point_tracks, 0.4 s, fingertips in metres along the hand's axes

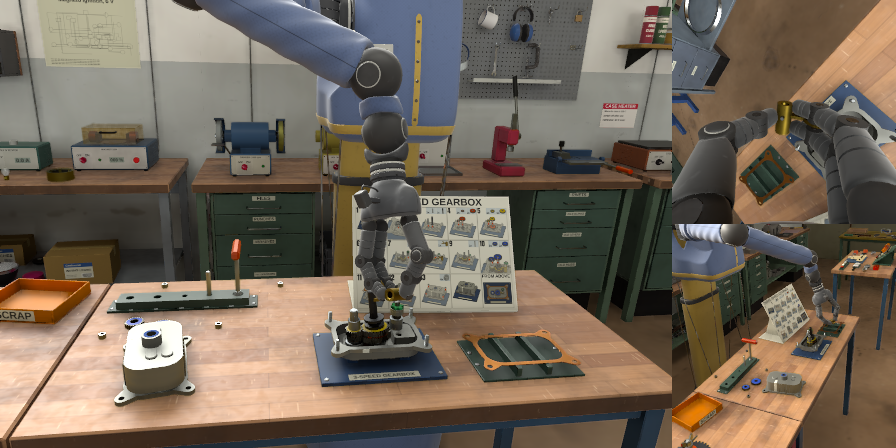R 100 104 829, 6 99 -11, -70 12 70, 15, tips 0 -19 176, 15 19 178, -15 18 177. Base. Camera 552, 2 -95 -31
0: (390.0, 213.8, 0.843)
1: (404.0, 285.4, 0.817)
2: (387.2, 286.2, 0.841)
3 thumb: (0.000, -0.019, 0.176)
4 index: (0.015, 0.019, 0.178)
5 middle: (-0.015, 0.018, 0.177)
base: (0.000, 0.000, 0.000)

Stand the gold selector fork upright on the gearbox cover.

0: (338.8, 226.5, 0.854)
1: (344.6, 295.2, 0.805)
2: (334.9, 297.1, 0.818)
3 thumb: (0.000, -0.004, 0.170)
4 index: (0.015, 0.005, 0.173)
5 middle: (-0.015, 0.007, 0.173)
